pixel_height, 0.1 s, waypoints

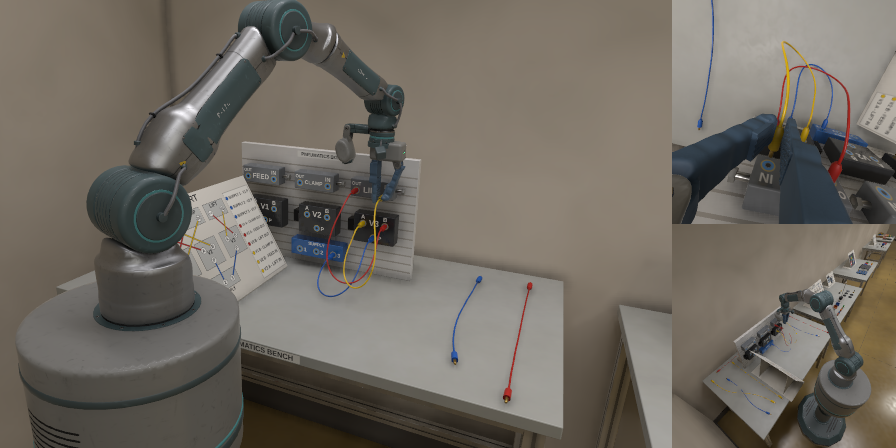R 119 333 1249, 0 100 1, -92 -1 40, 11. Base. Camera 593, 1 31 95, 100 -3 0

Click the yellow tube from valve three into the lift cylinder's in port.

R378196260500500500497 B500500500
